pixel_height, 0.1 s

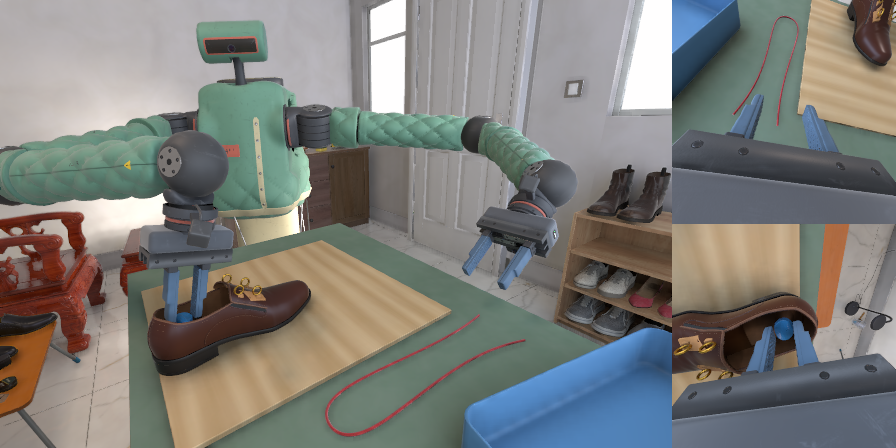R -232 260 414, -19 97 -17, -71 -25 -66, 25. L 233 263 489, -67 58 -47, -58 0 82, 52. Base. Camera 344, -2 32 95, 100 5 0

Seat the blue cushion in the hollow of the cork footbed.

R182319069500500500499 L485272081 B500500500
